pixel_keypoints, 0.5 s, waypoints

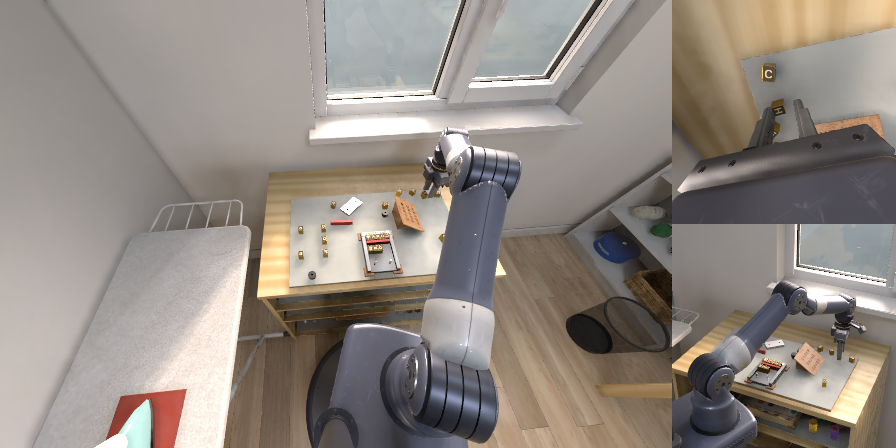R 354 -125 903, -1 57 82, 20 80 -56, 30. Base. Head 15 55. Camera 724, 0 -57 -82

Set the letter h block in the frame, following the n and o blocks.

R602413510587443509593456509 B500500500
